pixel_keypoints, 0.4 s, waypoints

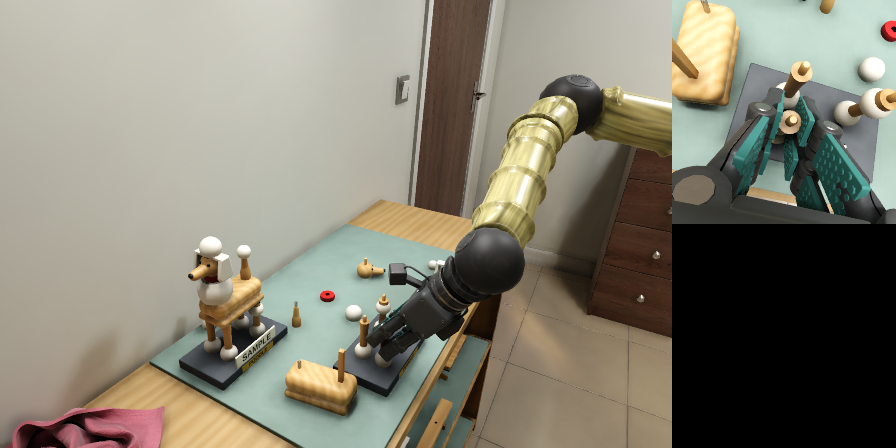R 81 188 723, -51 61 61, 52 -35 78, 12. Camera 549, 2 -91 -42

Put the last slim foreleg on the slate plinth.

R595615501542685491555659509
